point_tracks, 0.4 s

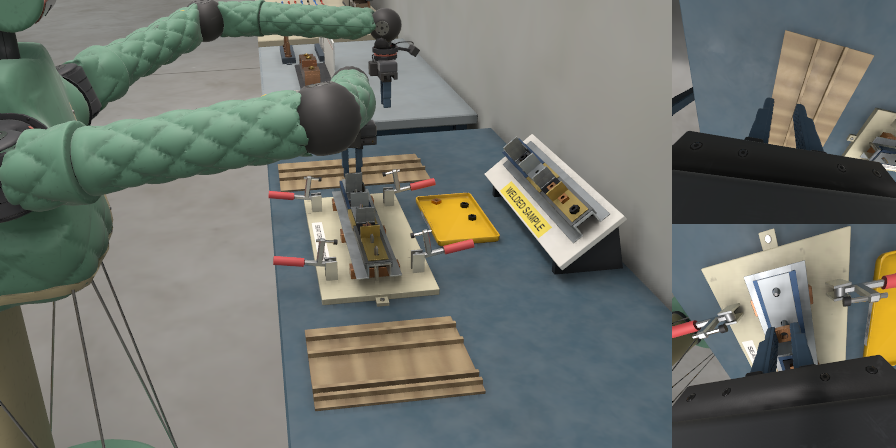R 39 -120 1729, 4 90 43, 99 -8 8, 18. L 139 -340 2040, 4 90 42, 11 42 -90, 26. Base. Camera 748, -4 -90 -43
0: (350.0, 122.9, 1.677)
1: (343.6, 172.5, 1.727)
2: (359.4, 171.3, 1.730)
10: (384.4, 57.4, 1.989)
11: (386.4, 102.8, 2.019)
12: (383.5, 98.4, 2.061)
base: (0.000, 0.000, 0.000)

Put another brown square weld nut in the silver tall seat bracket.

0: (349.8, 127.9, 1.682)
1: (347.7, 176.6, 1.734)
2: (356.1, 175.9, 1.735)
10: (384.6, 57.6, 1.990)
11: (386.6, 103.0, 2.019)
12: (383.8, 98.6, 2.061)
